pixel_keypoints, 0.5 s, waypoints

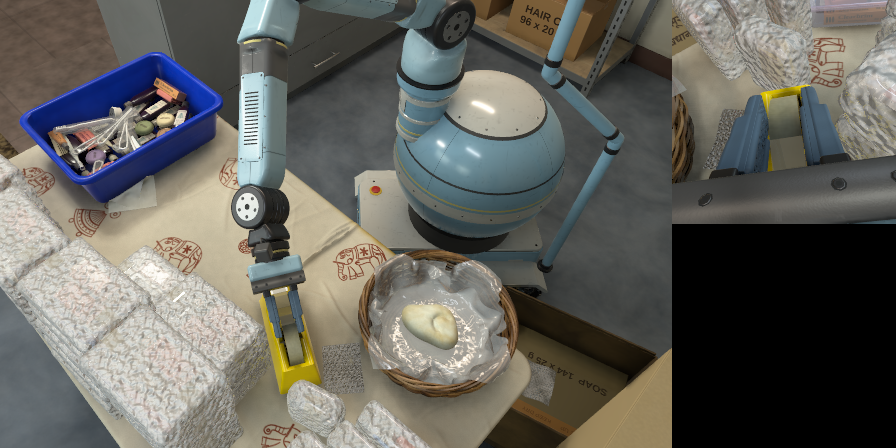R -83 184 957, 24 96 -15, -96 22 -17, 29. Camera 1003, 1 -61 -79

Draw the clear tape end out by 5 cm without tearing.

R437555500467648502437659501
